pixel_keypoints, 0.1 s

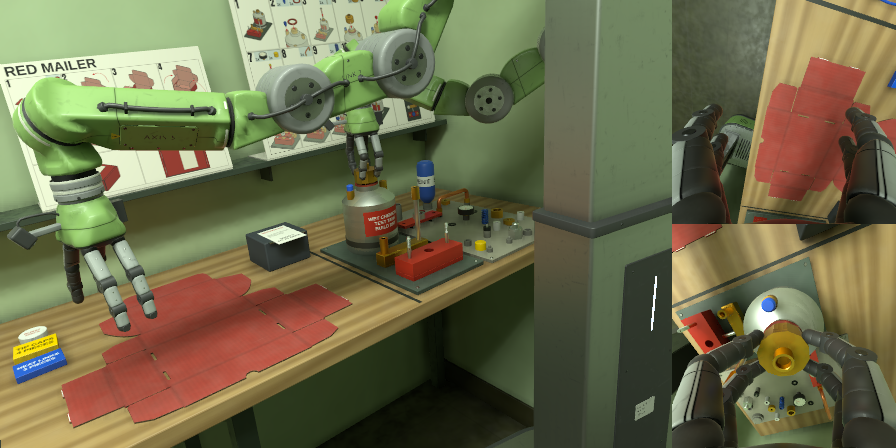R 71 -128 1196, 12 94 31, -28 -27 92, 39, tips 19 -28 146, 18 27 146, -18 27 146, -18 -27 146. L -310 107 688, 12 94 31, -73 -13 67, 126, tips 18 74 147, 18 -74 147, -18 -74 147, -18 74 147. Base. Camera 458, -12 -94 -31

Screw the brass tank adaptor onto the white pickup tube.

R523345500534423497523416502t500499500i500501500m500500500r500499500 L252492500
